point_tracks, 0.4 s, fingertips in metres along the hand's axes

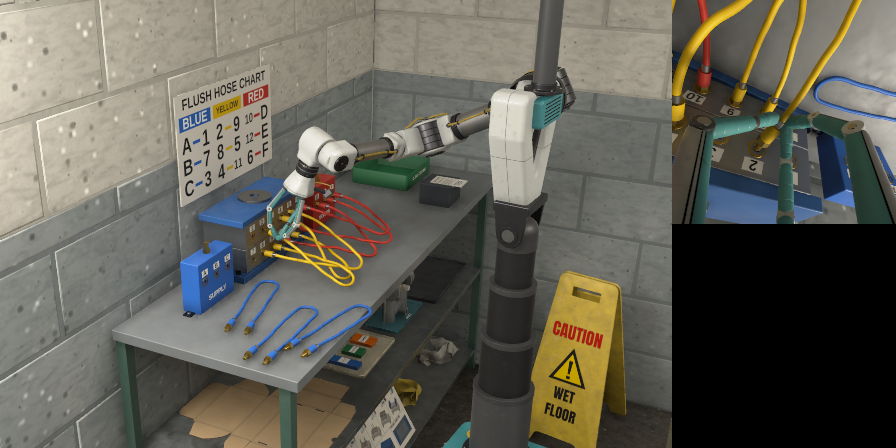R -160 33 2310, -38 84 39, -43 21 -88, 4, tips 0 -13 198, 4 5 197, -3 5 196. Base. Camera 1027, 1 -93 -38
0: (293.1, 198.2, 2.263)
1: (279.6, 233.9, 2.320)
2: (275.4, 235.8, 2.300)
3 thumb: (0.000, -0.013, 0.198)
4 index: (0.004, 0.005, 0.197)
5 middle: (-0.003, 0.005, 0.196)
base: (0.000, 0.000, 0.000)

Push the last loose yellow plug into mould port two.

0: (289.8, 199.0, 2.267)
1: (278.8, 233.5, 2.336)
2: (269.7, 237.7, 2.291)
3 thumb: (0.000, 0.013, 0.188)
4 index: (-0.023, -0.014, 0.181)
5 middle: (0.022, -0.012, 0.182)
